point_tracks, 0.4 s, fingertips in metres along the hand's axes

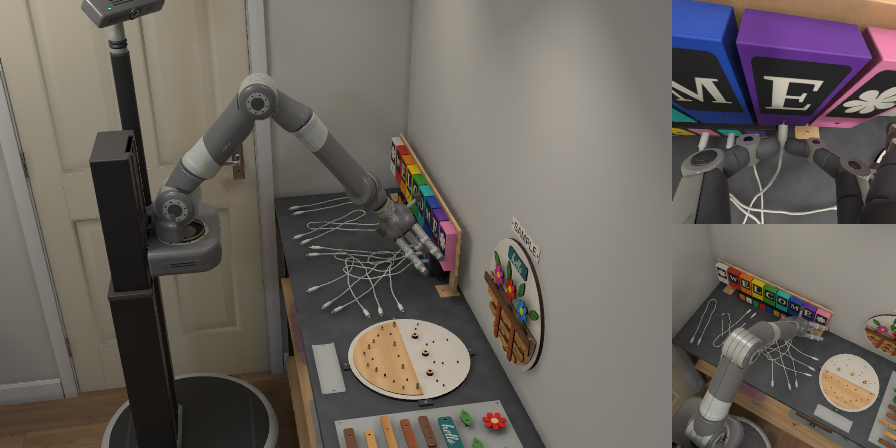R 265 70 2207, 68 63 39, 12 42 -90, 4, tips 0 -17 157, 30 126 156, 0 11 161, -30 124 158. Base. Camera 2144, -1 -86 -50
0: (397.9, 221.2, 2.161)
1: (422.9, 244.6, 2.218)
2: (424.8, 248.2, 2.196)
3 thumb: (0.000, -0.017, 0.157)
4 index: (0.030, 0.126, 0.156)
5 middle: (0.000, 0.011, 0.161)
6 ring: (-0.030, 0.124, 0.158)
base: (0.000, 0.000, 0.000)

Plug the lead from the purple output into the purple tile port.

0: (401.5, 220.0, 2.159)
1: (426.6, 243.7, 2.215)
2: (428.2, 246.7, 2.197)
3 thumb: (0.000, 0.001, 0.146)
5 middle: (0.000, -0.019, 0.138)
6 ring: (-0.030, 0.127, 0.154)
